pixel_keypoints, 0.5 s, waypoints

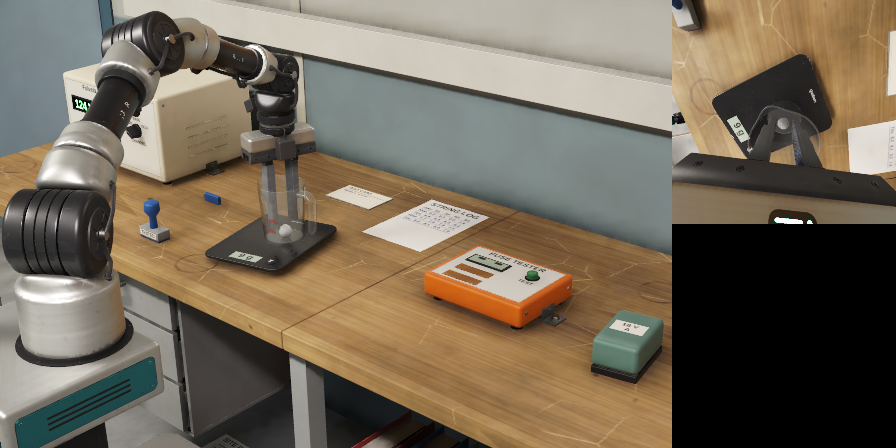R -99 -18 2093, 4 92 39, 90 -21 38, 29. Camera 1747, -4 -92 -39

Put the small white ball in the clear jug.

R437292475419393471464380479
